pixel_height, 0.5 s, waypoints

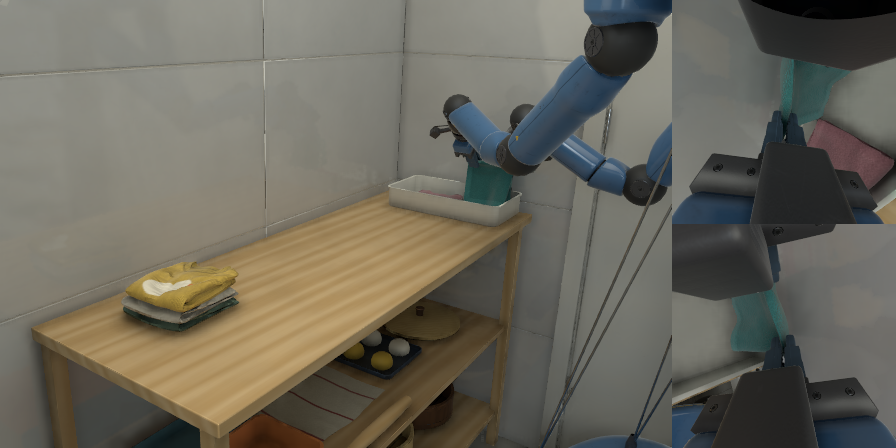R 498 386 1757, 8 70 71, 42 -67 61, 8. L 411 385 1805, 38 74 55, -42 67 -61, 10. Base. Camera 526, 1 31 95, 100 -2 0

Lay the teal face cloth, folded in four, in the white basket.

R509168129503500499498 L474163129503500498496 B500500500
